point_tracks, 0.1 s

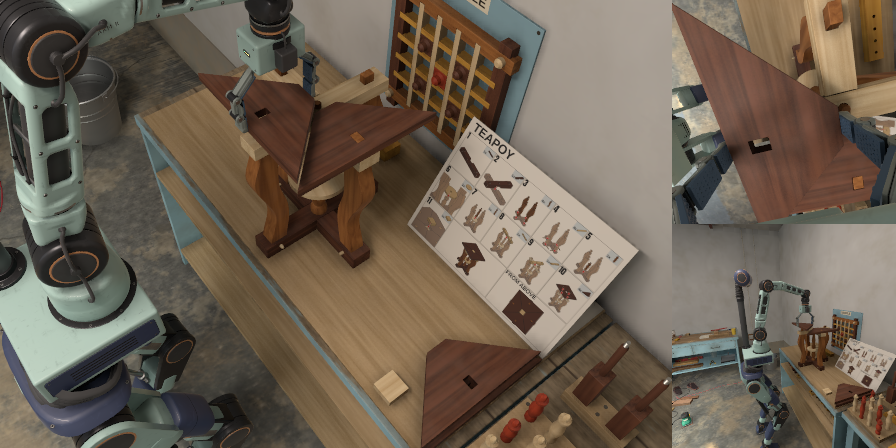R -107 -205 1185, -2 59 81, 78 -49 38, 134. Base. Camera 1247, 1 -59 -81
0: (271.6, 56.4, 1.088)
1: (239.4, 128.0, 1.156)
2: (309.4, 91.4, 1.214)
base: (0.000, 0.000, 0.000)

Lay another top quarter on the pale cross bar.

0: (271.2, 59.2, 1.092)
1: (241.6, 129.1, 1.162)
2: (307.3, 94.8, 1.217)
